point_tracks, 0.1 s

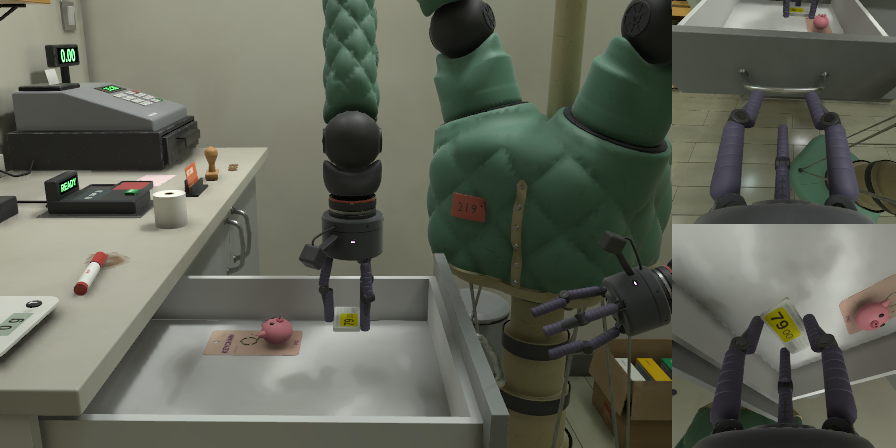R 24 126 920, 1 96 28, -100 0 3, 52. L 289 145 887, -92 36 13, -17 -69 71, 56. Camera 466, -1 -96 -28
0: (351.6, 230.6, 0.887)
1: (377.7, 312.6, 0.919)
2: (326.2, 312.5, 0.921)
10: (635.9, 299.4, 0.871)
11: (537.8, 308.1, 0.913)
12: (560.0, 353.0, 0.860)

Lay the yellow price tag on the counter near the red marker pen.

0: (343.3, 224.4, 0.889)
1: (366.1, 306.4, 0.921)
2: (321.8, 306.3, 0.923)
10: (635.8, 299.2, 0.871)
11: (537.7, 308.0, 0.913)
12: (560.0, 352.9, 0.860)
